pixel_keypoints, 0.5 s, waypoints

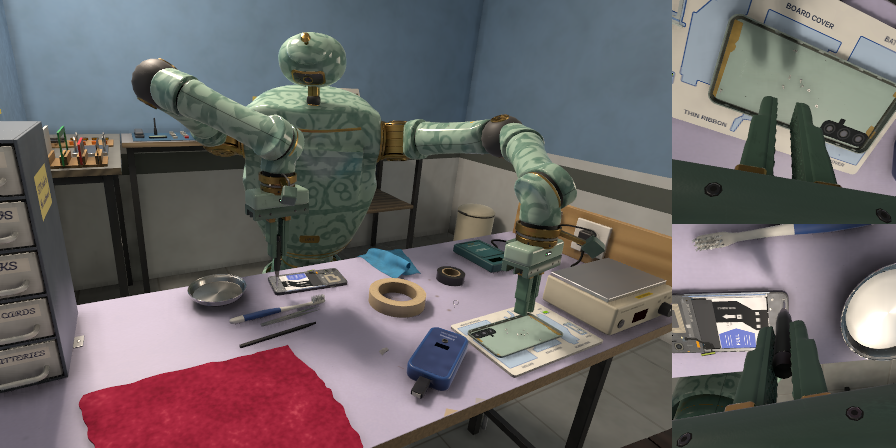R -114 50 790, -6 94 33, -83 14 -54, 11. L 336 146 722, -3 96 28, -80 14 -58, 12. Base. Camera 419, 5 -94 -34

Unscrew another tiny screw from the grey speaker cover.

R441442498446531487435530507 L697525500 B500500500
